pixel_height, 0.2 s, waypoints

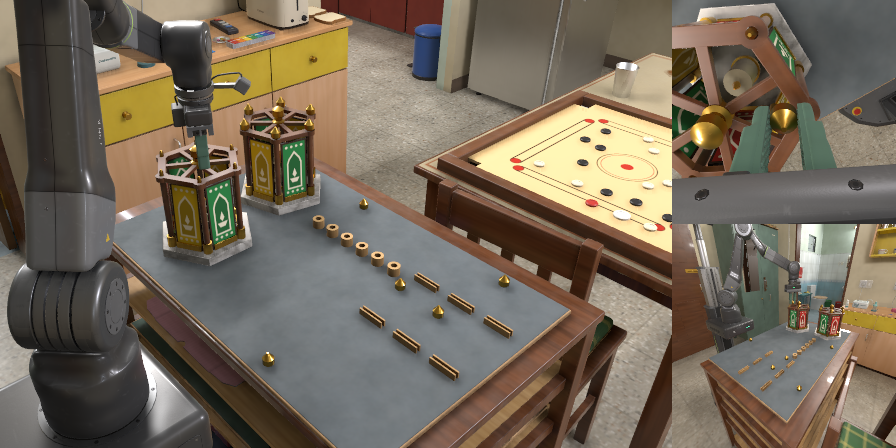R -250 596 1124, 1 100 0, 24 0 -97, 20. Base. Camera 830, 0 55 83, 100 0 0

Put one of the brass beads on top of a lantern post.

R183141253500500501480 B500500500
